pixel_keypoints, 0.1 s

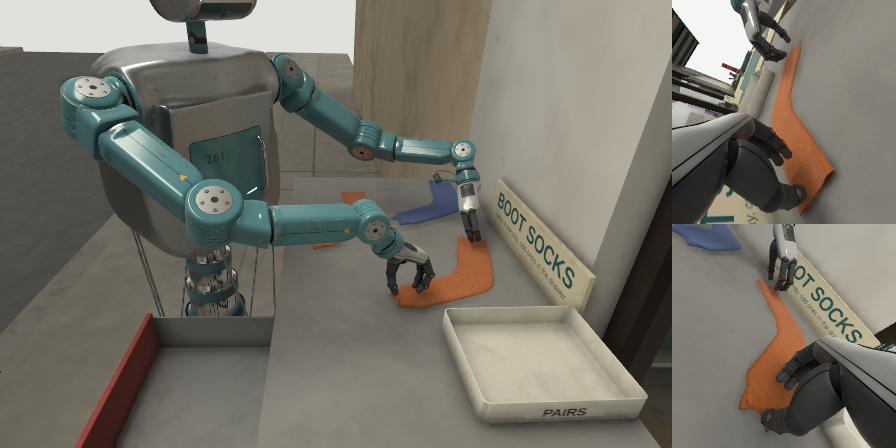R 155 140 942, 1 87 49, 94 -18 30, 38, tips 15 20 125, 21 73 125, 4 73 125. L 374 26 1163, 30 90 32, 23 -39 89, 37, tips 15 -21 124, 21 -73 126, 4 -73 125. Base. Camera 1401, 2 -88 -47

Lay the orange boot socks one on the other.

R573524504559596504579589502t500500500i500500500m500500500 L625451505633504508636519502t500500500i500500500m500500500 B500500500
